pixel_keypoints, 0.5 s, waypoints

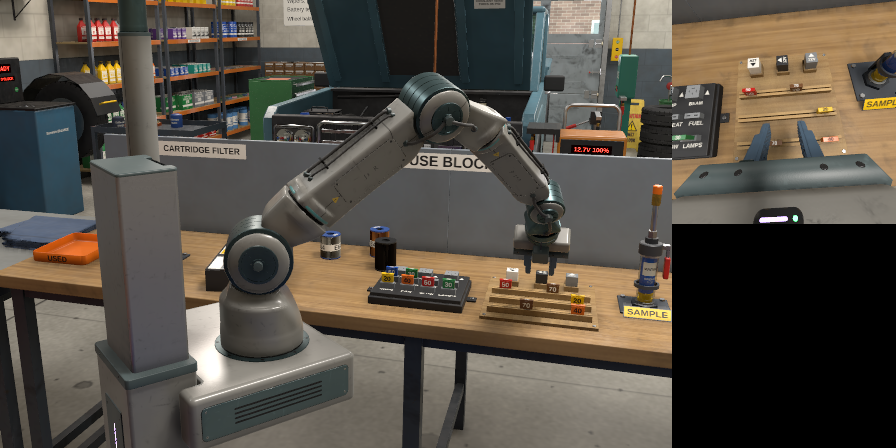R 446 96 1555, 18 63 76, 96 7 -29, 38. Base. Camera 615, 0 -96 -27

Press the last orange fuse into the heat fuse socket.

R745547480725594482756599480 B501500500
